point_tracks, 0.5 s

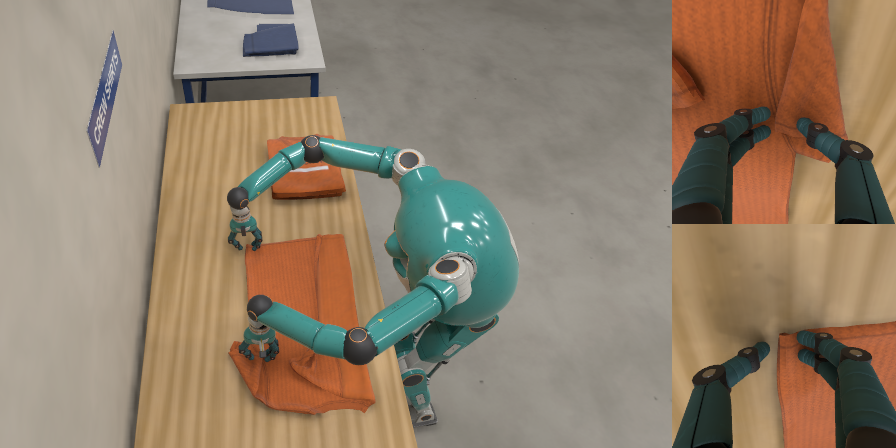R -311 76 2079, 1 68 73, 99 -12 10, 30, tips 0 -24 145, 12 22 147, -12 23 147. L -229 391 1765, -10 70 70, -98 4 -18, 28, tips 0 23 146, 12 -23 146, -12 -22 146. Base. Camera 2375, 3 -70 -72
0: (241.8, 221.5, 1.991)
1: (239.0, 245.7, 2.077)
2: (253.2, 243.9, 2.081)
3: (0.000, -0.024, 0.145)
4: (0.012, 0.022, 0.147)
5: (-0.012, 0.023, 0.147)
10: (258.6, 331.3, 1.680)
11: (249.9, 355.1, 1.760)
12: (266.3, 353.8, 1.769)
13: (0.000, 0.023, 0.146)
14: (0.012, -0.023, 0.146)
15: (-0.012, -0.022, 0.146)
base: (0.000, 0.000, 0.000)

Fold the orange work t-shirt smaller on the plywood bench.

0: (242.8, 221.7, 1.992)
1: (242.3, 245.5, 2.079)
2: (251.9, 244.4, 2.082)
3: (0.000, -0.017, 0.145)
4: (0.012, 0.011, 0.147)
5: (-0.012, 0.014, 0.147)
10: (258.3, 331.7, 1.680)
11: (252.4, 355.2, 1.762)
12: (263.3, 354.4, 1.768)
13: (0.000, 0.013, 0.146)
14: (0.012, -0.014, 0.147)
15: (-0.012, -0.015, 0.147)
